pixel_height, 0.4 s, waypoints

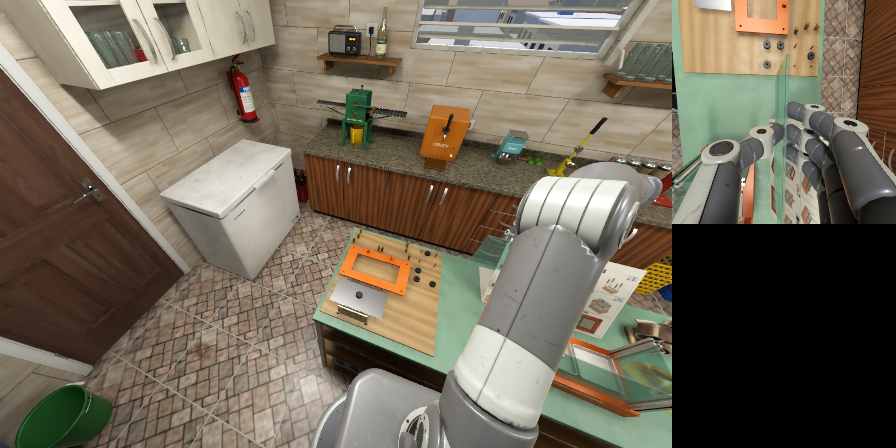R 601 581 468, -20 96 21, 41 -11 91, 0, tips 0 -12 175, 30 10 178, 0 9 178, -30 9 178. Base. Camera 934, 0 72 70, 100 0 0

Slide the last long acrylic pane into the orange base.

R576265375500501499500t500525486i500486494m500486494r500486494 B500500500
